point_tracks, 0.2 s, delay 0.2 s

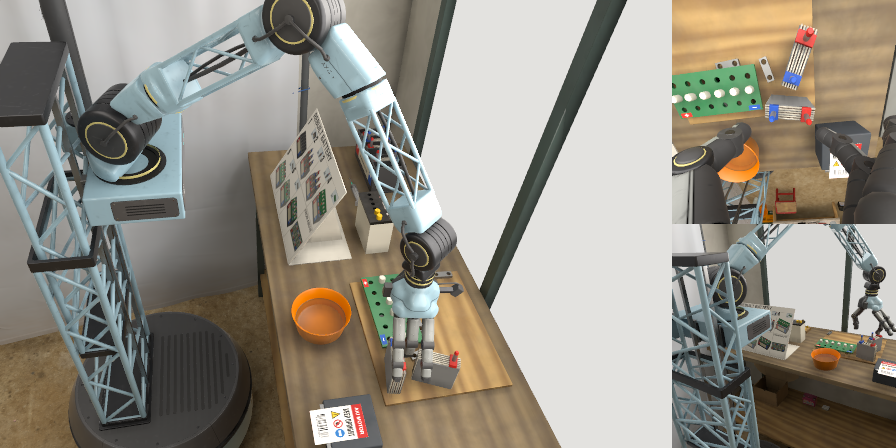R 151 235 1203, -8 72 69, 3 70 -72, 89, tips 0 -57 176, 30 124 157, 0 55 178, -30 125 157. Base. Camera 1168, 8 -73 -68
0: (412.1, 294.4, 1.120)
1: (399.4, 308.2, 1.242)
2: (405.2, 348.6, 1.164)
3: (0.000, -0.057, 0.176)
4: (0.030, 0.124, 0.157)
5: (0.000, 0.055, 0.178)
6: (-0.030, 0.125, 0.157)
base: (0.000, 0.000, 0.000)

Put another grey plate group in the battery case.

0: (412.1, 300.5, 1.120)
1: (399.9, 314.3, 1.242)
2: (404.9, 354.9, 1.163)
6: (-0.030, 0.124, 0.158)
